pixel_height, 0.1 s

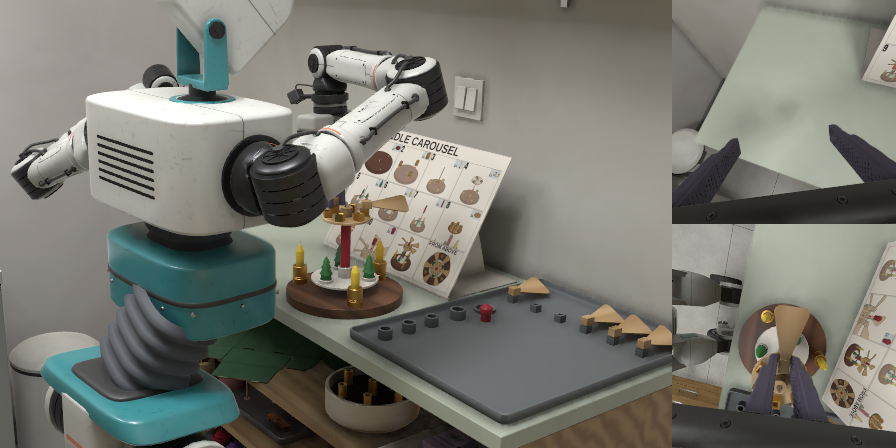R 3 431 1657, 5 100 -6, 73 0 69, 19. L -286 459 1931, 24 87 44, 88 0 -48, 128. Base. Camera 618, 1 28 96, 100 -2 0

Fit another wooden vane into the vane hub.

R333189206500500500500 L201178159 B500500500
